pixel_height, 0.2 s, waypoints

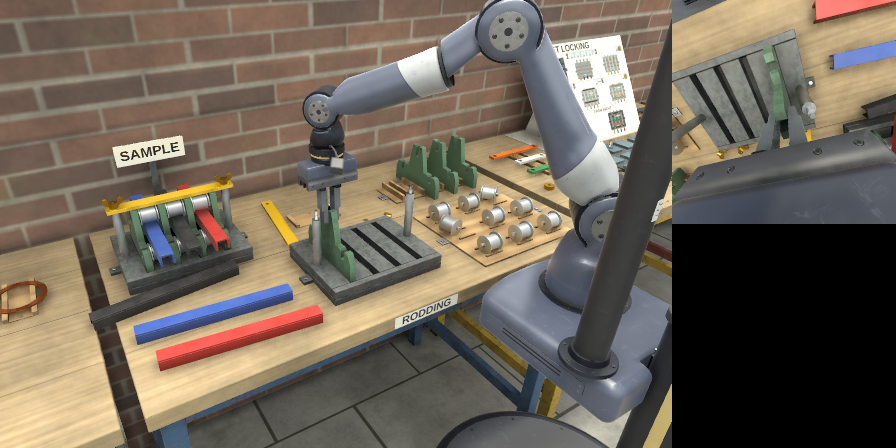R -14 499 911, 3 100 -5, -86 0 -50, 14. Base. Camera 633, 0 50 87, 100 0 0

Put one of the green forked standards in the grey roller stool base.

R330219126505500504486 B500500500
